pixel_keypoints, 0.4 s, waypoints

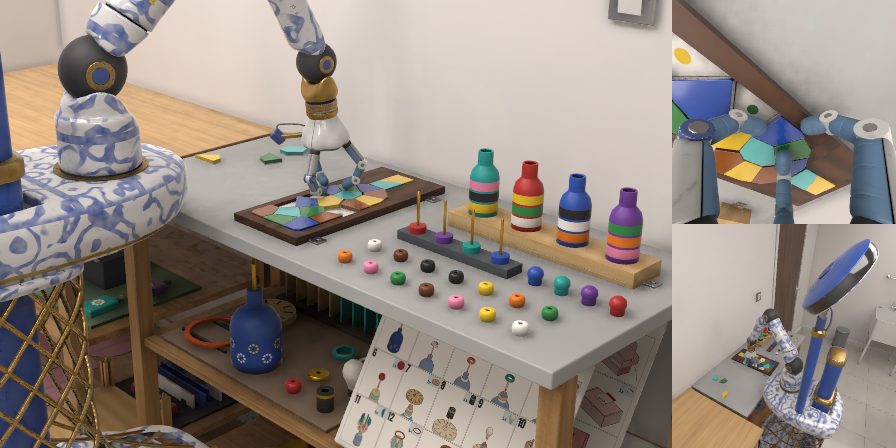R -9 -67 2068, 11 91 39, 54 -39 75, 42, tips 0 -29 132, 25 14 133, -25 14 133. Base. Camera 708, 0 -93 -36

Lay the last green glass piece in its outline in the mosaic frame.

R488342497485441496504422498t500500500i500500500m500500500
